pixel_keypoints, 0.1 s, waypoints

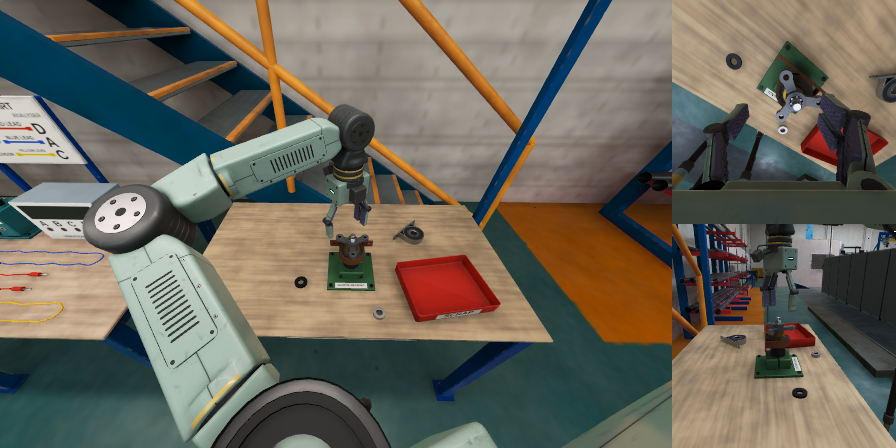R 25 3 582, -1 74 67, 82 -38 43, 88. Base. Camera 603, 0 -74 -68

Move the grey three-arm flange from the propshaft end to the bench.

R521443523502512522533490519 B500500500
